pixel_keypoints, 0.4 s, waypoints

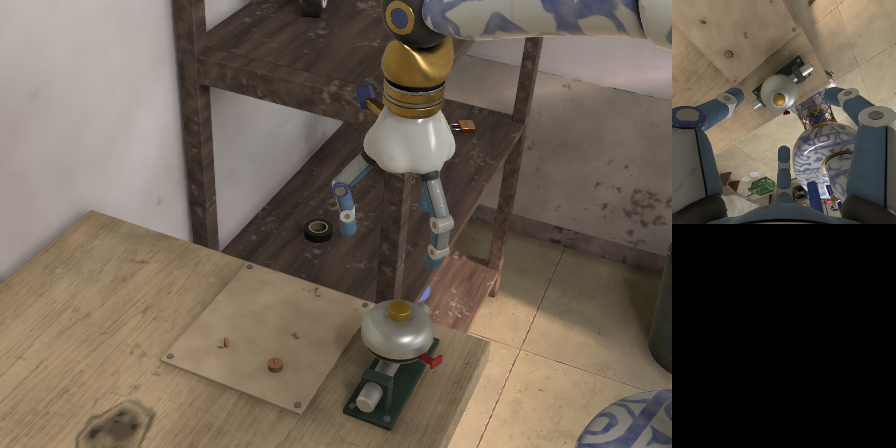R 72 3 977, -3 81 59, 100 3 0, 99, tips 0 -57 146, 50 29 147, -50 29 146. Camera 784, 3 -81 -59

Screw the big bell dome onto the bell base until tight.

done
